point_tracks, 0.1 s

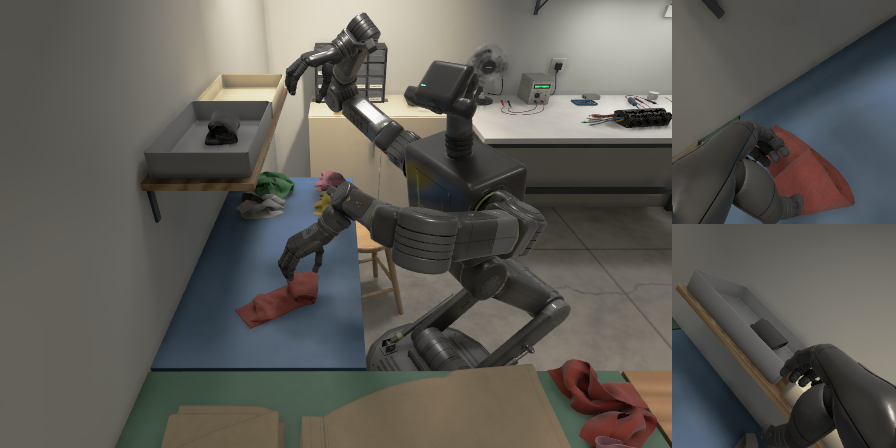R -79 -346 1107, -35 86 37, -85 -13 -52, 62, tips 15 8 124, 21 85 125, 4 85 125, -12 86 121, -27 88 110. L -84 112 1037, -6 84 53, 97 -7 23, 49, tips 15 -15 124, 21 -79 125, 4 -79 126, -12 -79 122, -28 -82 110. Base. Camera 1538, 0 -84 -55
0: (320.6, 47.2, 1.062)
1: (318.6, 97.3, 1.128)
2: (291.2, 88.4, 1.086)
3: (0.015, 0.008, 0.124)
4: (0.021, 0.085, 0.125)
5: (0.004, 0.085, 0.125)
6: (-0.012, 0.086, 0.121)
7: (-0.027, 0.088, 0.110)
10: (302.4, 227.6, 0.973)
11: (315.2, 266.7, 1.045)
12: (287.6, 269.3, 1.029)
13: (0.015, -0.015, 0.124)
14: (0.021, -0.079, 0.125)
15: (0.004, -0.079, 0.126)
16: (-0.012, -0.079, 0.122)
17: (-0.028, -0.082, 0.110)
base: (0.000, 0.000, 0.000)

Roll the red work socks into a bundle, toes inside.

0: (320.5, 47.2, 1.062)
1: (318.6, 97.3, 1.129)
2: (291.2, 88.5, 1.086)
4: (0.021, 0.086, 0.125)
5: (0.004, 0.086, 0.125)
7: (-0.027, 0.089, 0.109)
10: (309.8, 223.1, 0.976)
11: (323.5, 262.2, 1.047)
12: (295.0, 264.4, 1.035)
13: (0.015, -0.013, 0.124)
14: (0.021, -0.080, 0.125)
15: (0.004, -0.080, 0.126)
16: (-0.012, -0.080, 0.122)
